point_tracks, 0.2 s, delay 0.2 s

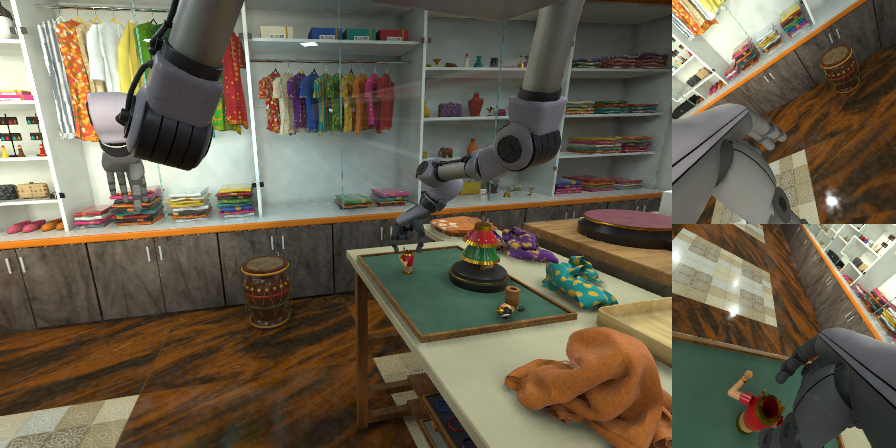R 218 72 1064, 2 97 26, -95 -6 30, 32, tips 15 14 125, 23 77 126, 5 43 74, -11 40 66, -27 38 59. L -466 -53 822, 3 97 26, 45 22 -87, 96, tips 15 12 123, 26 -105 124, 5 -106 125, -16 -106 122, -40 -102 103. Base. Camera 440, -3 -97 -26
0: (407.1, 208.1, 1.033)
1: (414.6, 247.0, 1.057)
2: (397.5, 245.7, 1.072)
3: (0.015, 0.014, 0.125)
4: (0.023, 0.077, 0.126)
5: (0.005, 0.043, 0.074)
6: (-0.011, 0.040, 0.066)
7: (-0.027, 0.038, 0.059)
10: (129.0, 148.9, 0.791)
11: (136.8, 205.0, 0.772)
12: (139.1, 196.9, 0.872)
13: (0.015, 0.012, 0.123)
14: (0.026, -0.105, 0.124)
15: (0.005, -0.106, 0.125)
16: (-0.016, -0.106, 0.122)
17: (-0.040, -0.102, 0.103)
base: (0.000, 0.000, 0.000)

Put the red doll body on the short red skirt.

0: (407.0, 216.5, 1.040)
1: (412.8, 254.8, 1.065)
2: (399.0, 253.7, 1.077)
3: (0.015, 0.019, 0.125)
4: (0.023, 0.067, 0.126)
6: (-0.012, 0.041, 0.065)
10: (129.0, 148.9, 0.791)
11: (136.9, 205.0, 0.772)
12: (139.2, 196.9, 0.872)
